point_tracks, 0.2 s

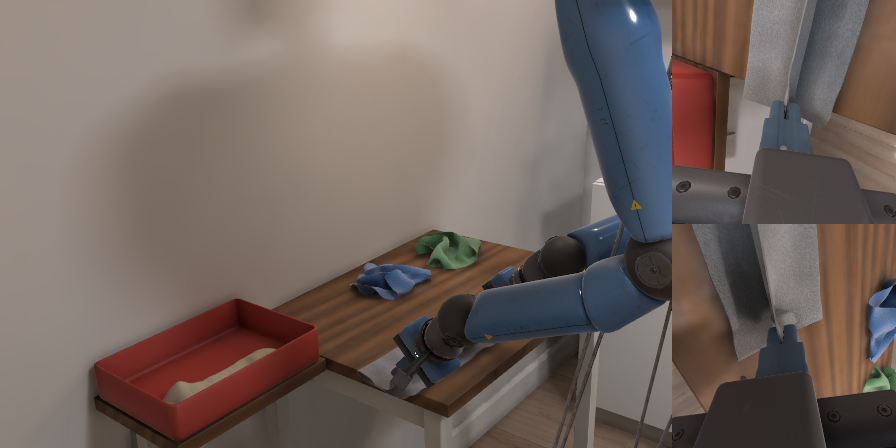R 263 185 1447, -52 57 64, -56 -79 25, 2. L 111 245 1298, -32 48 82, 56 79 -25, 2. Base. Camera 702, -5 -94 -33
0: (520.9, 289.7, 1.370)
1: (481.1, 328.1, 1.444)
2: (473.9, 318.3, 1.450)
10: (432.1, 345.1, 1.200)
11: (405.7, 376.3, 1.296)
12: (398.0, 365.2, 1.301)
base: (0.000, 0.000, 0.000)

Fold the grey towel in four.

0: (525.9, 297.4, 1.367)
1: (484.8, 334.3, 1.442)
2: (478.3, 325.3, 1.446)
10: (436.9, 354.0, 1.197)
11: (409.4, 383.8, 1.293)
12: (402.0, 373.1, 1.298)
